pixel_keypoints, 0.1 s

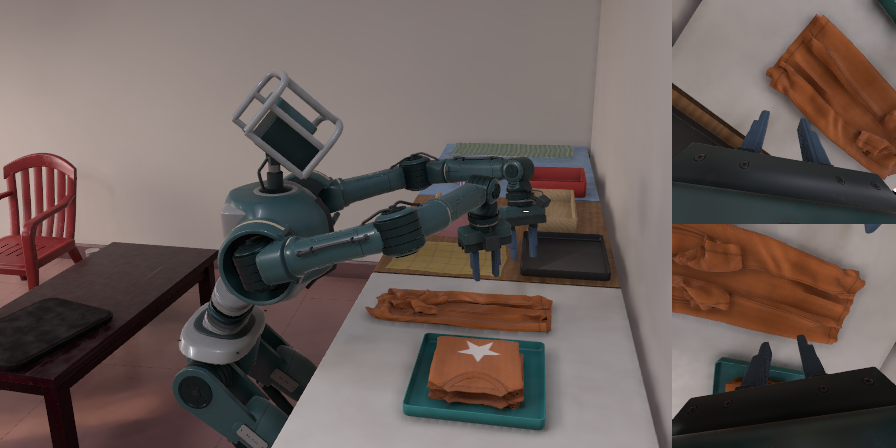R 344 112 1714, 12 90 42, 96 -21 17, 37. L 467 73 1859, 9 99 11, -97 11 -21, 40. Base. Camera 781, -3 -95 -31

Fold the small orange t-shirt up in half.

R655507496645580499669572496 L686476495677549497700546493 B500500500
